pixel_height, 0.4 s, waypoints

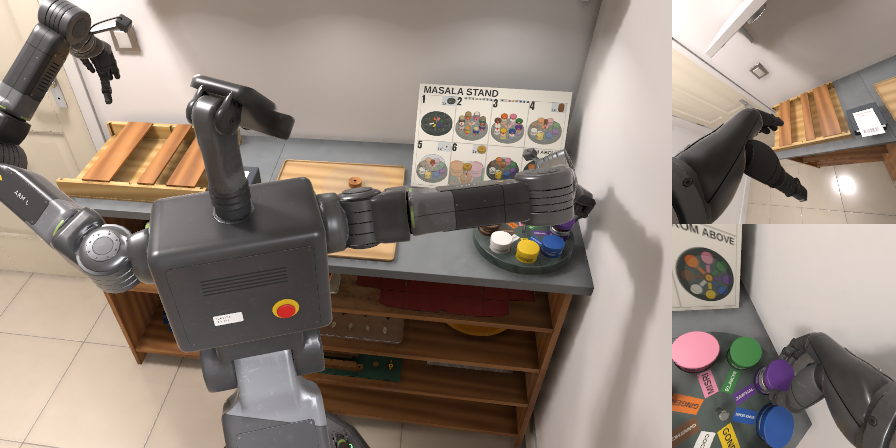R 536 967 1089, -5 100 -2, 90 5 43, 44, tips 14 17 124, 24 76 125, 6 77 125, -10 43 56, -22 41 51. L -538 587 1168, 0 100 1, 18 1 -98, 96, tips 15 12 123, 21 -106 124, 4 -106 125, -13 -107 122, -28 -104 102. Base. Camera 1053, -3 66 75, 100 5 0

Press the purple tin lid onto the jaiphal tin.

R561220081501500500485t505542485i497477494m500479493r500500500l501500500 L110085466 B500500500
